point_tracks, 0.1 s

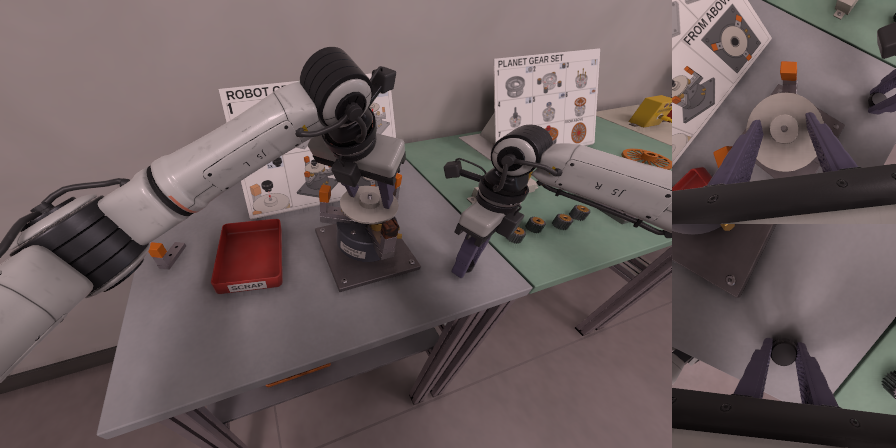R 265 84 583, 0 73 68, 76 -45 48, 32. L 64 -55 533, 25 34 91, 87 34 -36, 60. Head -1 43. Camera 476, 0 -73 -68
0: (485.0, 221.0, 0.501)
1: (456.9, 270.6, 0.570)
2: (470.5, 257.5, 0.595)
10: (358.0, 159.3, 0.424)
11: (389.3, 200.3, 0.518)
12: (350.2, 187.5, 0.547)
head: (-0.020, 0.751)

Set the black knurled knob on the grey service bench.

0: (484.5, 221.7, 0.502)
1: (454.5, 273.2, 0.568)
2: (472.0, 256.3, 0.600)
10: (358.0, 159.2, 0.424)
11: (379.2, 196.9, 0.526)
12: (359.6, 190.5, 0.540)
head: (-0.023, 0.750)
